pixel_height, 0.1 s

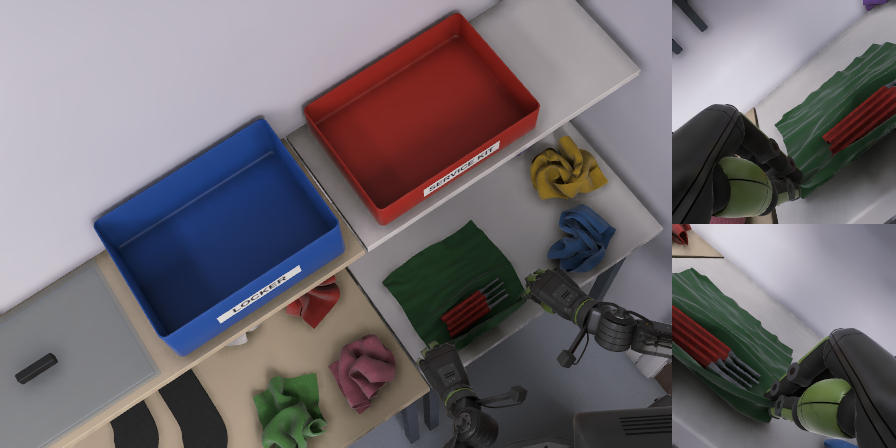R 218 1881 580, -30 91 28, -62 -41 67, 0, tips 14 47 125, 24 53 126, 4 49 125, -12 49 120, -28 49 109. L 34 1882 459, -13 91 38, 36 40 -84, 0, tips 13 -42 125, 21 -52 126, 4 -52 127, -13 -47 121, -27 -49 109. Base. Camera 1932, -9 92 37, 100 10 0

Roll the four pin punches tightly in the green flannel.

R527289055489498492501t504530486i495480491m501493496r500500500l500501500 L439350053488502493500t502488496i499509497m500507497l500500500 B500500500
